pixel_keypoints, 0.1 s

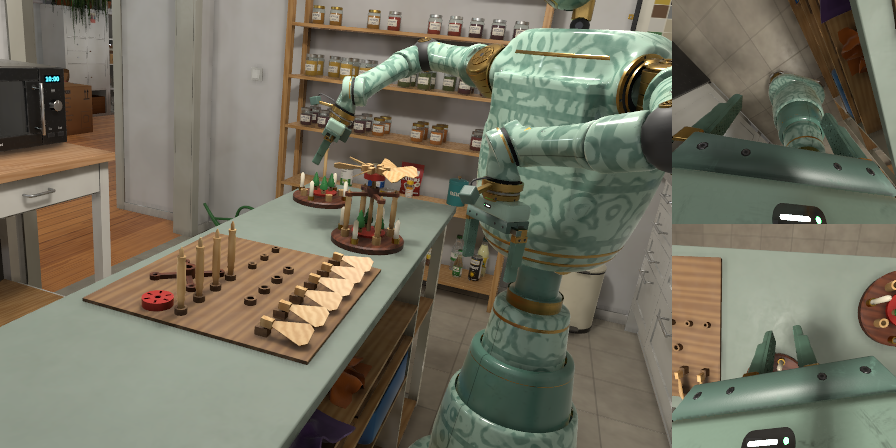R -50 -181 1548, -49 82 29, 6 -31 95, 26. L 274 68 1006, -9 95 31, -39 -31 87, 110. Base. Camera 504, 10 -95 -30

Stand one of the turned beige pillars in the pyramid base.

R495347468473409465474403466 L662459500 B500500500
